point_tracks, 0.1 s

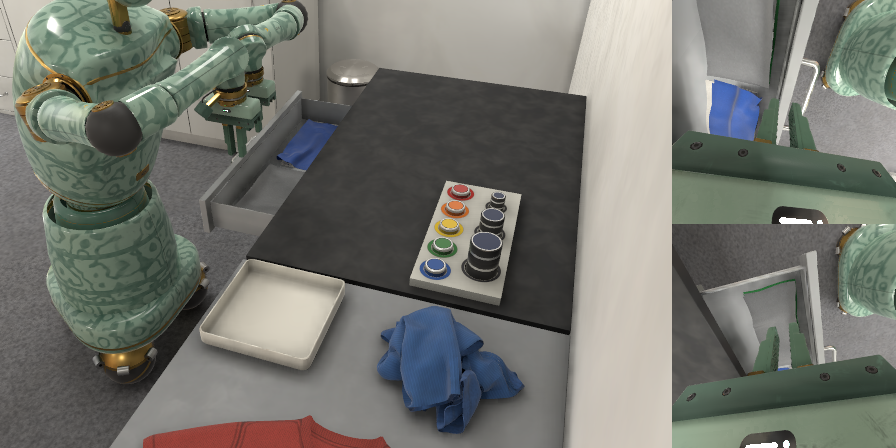R -217 -162 1367, 0 79 61, -94 -20 26, 15. L -205 -245 1557, 0 79 61, -94 -21 26, 15. Base. Camera 1553, 0 -79 -61
0: (230.3, 98.6, 1.294)
1: (243.3, 150.1, 1.362)
2: (228.9, 147.5, 1.371)
10: (249.0, 80.0, 1.484)
11: (246.6, 123.7, 1.561)
12: (259.3, 126.0, 1.552)
base: (0.000, 0.000, 0.000)

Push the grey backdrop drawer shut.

0: (230.3, 97.3, 1.291)
1: (243.3, 149.1, 1.359)
2: (228.9, 146.5, 1.368)
10: (248.3, 79.8, 1.485)
11: (245.9, 123.5, 1.563)
12: (258.6, 125.8, 1.553)
